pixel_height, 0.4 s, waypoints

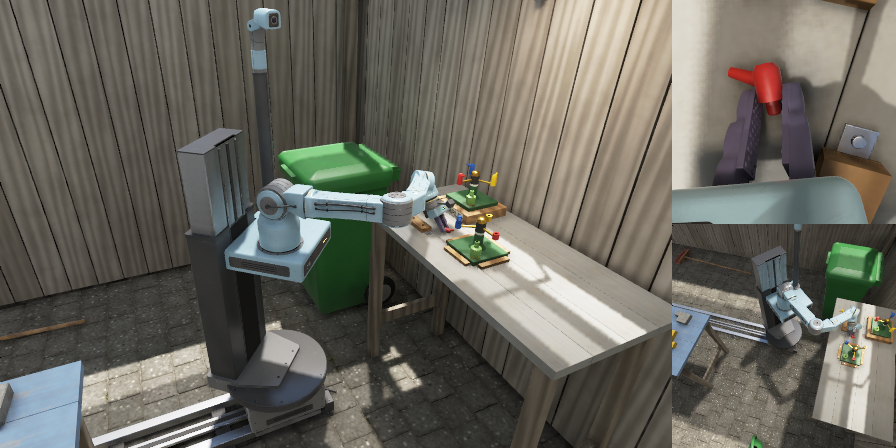R 405 816 1468, 42 82 -39, -67 -1 -74, 16. Base. Camera 832, 0 48 88, 100 0 0

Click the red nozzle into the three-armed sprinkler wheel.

R442228014500500500510 B500500500
